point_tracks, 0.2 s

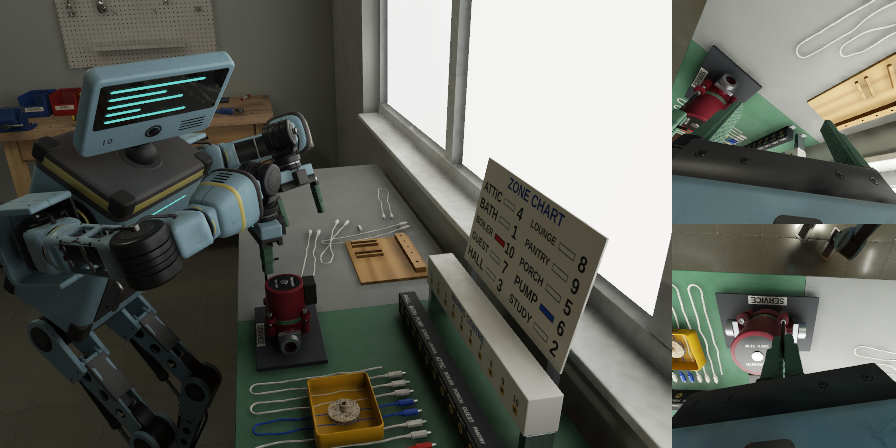R -153 97 1229, 3 92 40, -41 -35 84, 4. L -84 -23 1404, 28 95 14, 71 -30 63, 110. Base. Camera 737, -4 -92 -40
0: (262.0, 216.8, 1.181)
1: (268.3, 268.6, 1.218)
2: (265.0, 264.0, 1.239)
10: (288.5, 168.8, 1.387)
11: (320.7, 206.8, 1.445)
12: (282.4, 221.7, 1.363)
base: (0.000, 0.000, 0.000)

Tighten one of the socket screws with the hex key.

0: (262.3, 217.5, 1.180)
1: (267.4, 269.0, 1.219)
2: (266.5, 264.9, 1.237)
